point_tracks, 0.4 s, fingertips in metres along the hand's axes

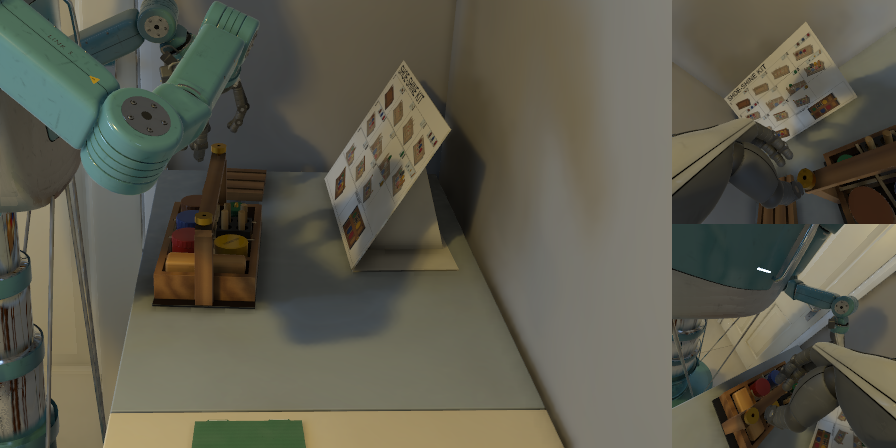R -211 -115 1488, -5 91 42, -42 -40 81, 32, tips 15 23 124, 24 70 125, 7 70 125. L -211 -180 1820, -5 91 41, -93 11 -35, 32, tips 15 -23 124, 24 -71 125, 6 -71 125. Base. Camera 800, 5 -91 -41
0: (192.1, 66.8, 1.438)
1: (197.9, 151.4, 1.467)
2: (187.2, 139.8, 1.509)
3 thumb: (0.015, 0.023, 0.124)
4 index: (0.024, 0.070, 0.125)
5 middle: (0.007, 0.070, 0.125)
10: (218.8, 59.1, 1.770)
11: (204.5, 124.8, 1.811)
12: (232.6, 122.7, 1.829)
13 thumb: (0.015, -0.023, 0.124)
14 index: (0.024, -0.071, 0.125)
15 middle: (0.006, -0.071, 0.125)
base: (0.000, 0.000, 0.000)

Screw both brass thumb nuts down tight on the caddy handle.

0: (201.5, 114.1, 1.480)
1: (207.1, 195.5, 1.508)
2: (196.4, 182.8, 1.551)
3 thumb: (0.015, 0.024, 0.124)
5 middle: (0.007, 0.069, 0.125)
10: (218.1, 62.4, 1.769)
11: (203.8, 128.0, 1.809)
12: (231.8, 126.0, 1.827)
